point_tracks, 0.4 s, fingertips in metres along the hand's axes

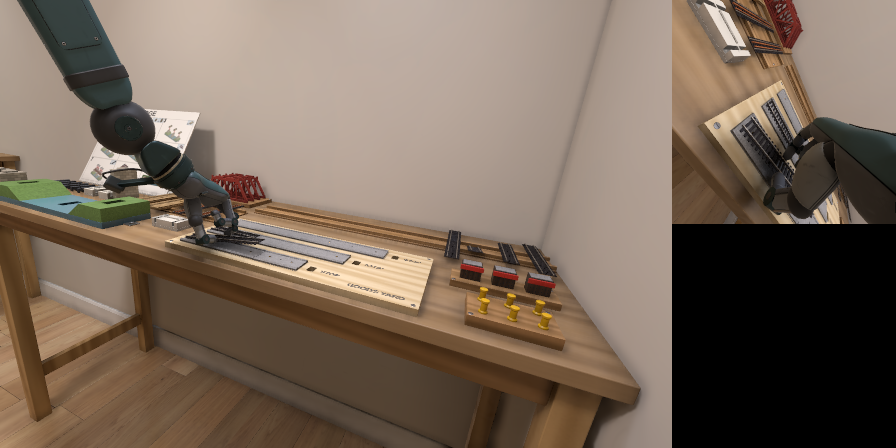R -210 33 572, 29 95 15, 38 -26 89, 14, tips 18 26 106, 17 66 108, 7 44 65. Base. Camera 226, 8 -96 -27
0: (199.6, 178.4, 0.554)
1: (215.9, 243.3, 0.557)
2: (228.7, 237.8, 0.587)
3 thumb: (0.018, 0.026, 0.106)
4 index: (0.017, 0.066, 0.108)
5 middle: (0.007, 0.044, 0.065)
base: (0.000, 0.000, 0.000)

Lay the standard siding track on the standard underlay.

0: (199.8, 179.8, 0.554)
1: (217.0, 244.5, 0.558)
2: (228.3, 239.5, 0.585)
3 thumb: (0.017, 0.027, 0.105)
4 index: (0.018, 0.062, 0.106)
